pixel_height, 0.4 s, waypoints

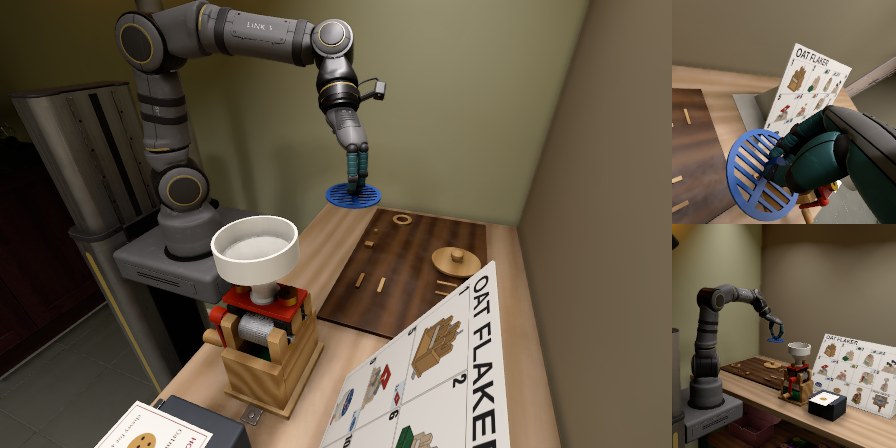R 25 202 464, 1 100 -1, 14 -1 -99, 6, tips 13 30 104, 18 49 105, 4 49 105. Base. Camera 453, -1 51 86, 100 2 0

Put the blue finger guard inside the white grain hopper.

R263188306498560501494t502512496i499492497m499497499 B500500500
